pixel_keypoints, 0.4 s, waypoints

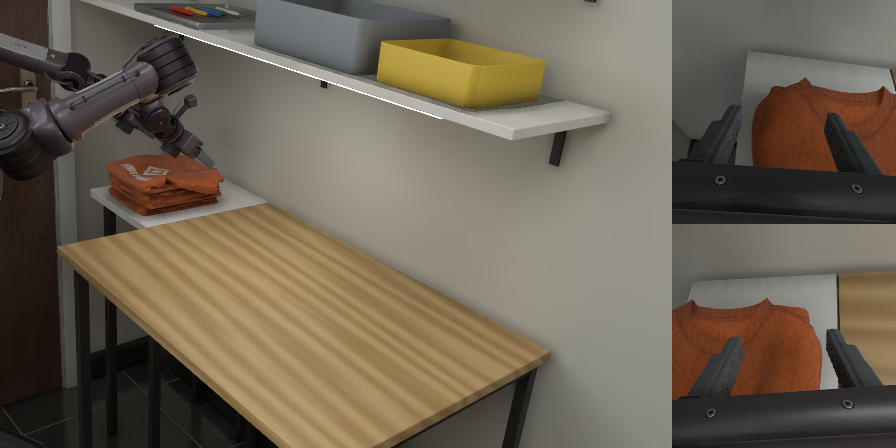R -347 -169 1886, 35 39 85, 76 42 -50, 72. L -479 -236 2017, 57 48 67, 64 25 -73, 72. Base. Camera 722, 10 -92 -37

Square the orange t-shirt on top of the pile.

R341363504353391504381406503 L293328504334374502319360506 B500500500
